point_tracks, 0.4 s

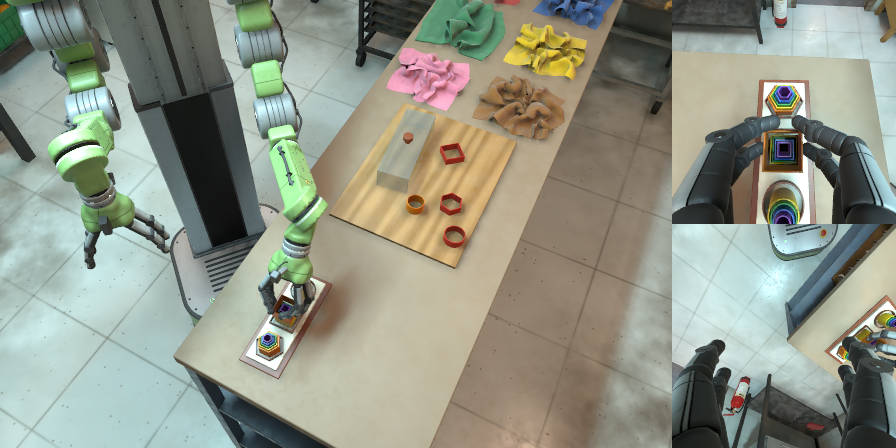R -420 50 1156, 6 66 75, 97 -20 10, 126, tips 18 -74 147, 18 74 147, -18 74 147, -18 -74 147. L -122 191 1277, -23 88 41, -89 -37 28, 12, tips 18 15 144, 18 -12 143, -18 -30 146, -18 28 147. Base. Camera 1237, -2 -58 -82
0: (105.6, 207.5, 1.066)
1: (90.3, 255.4, 1.148)
2: (163.3, 240.3, 1.163)
3: (0.018, -0.074, 0.147)
4: (0.018, 0.074, 0.147)
5: (-0.018, 0.074, 0.147)
6: (-0.018, -0.074, 0.147)
10: (291.4, 262.5, 1.228)
11: (274.4, 305.4, 1.281)
12: (286.6, 311.2, 1.273)
13: (0.018, 0.015, 0.144)
14: (0.018, -0.012, 0.143)
15: (-0.018, -0.030, 0.146)
16: (-0.018, 0.028, 0.147)
base: (0.000, 0.000, 0.000)

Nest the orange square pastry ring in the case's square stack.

0: (105.7, 207.4, 1.066)
1: (90.3, 255.2, 1.148)
2: (163.4, 240.2, 1.163)
10: (292.2, 268.5, 1.250)
11: (275.7, 310.7, 1.303)
12: (287.7, 316.3, 1.294)
13: (0.018, 0.016, 0.144)
14: (0.018, -0.011, 0.143)
15: (-0.018, -0.015, 0.143)
16: (-0.018, 0.013, 0.142)
